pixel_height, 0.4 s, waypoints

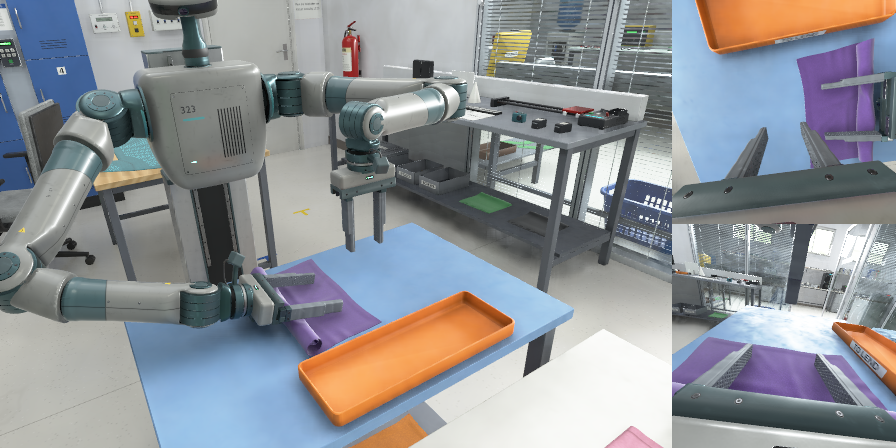R -56 544 814, 85 25 47, 49 -1 -87, 115. L 40 455 870, 0 100 0, -87 0 -49, 60. Base. Camera 562, -2 43 90, 100 5 0

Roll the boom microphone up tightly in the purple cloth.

R321284033501500500501 L364240108 B500500500
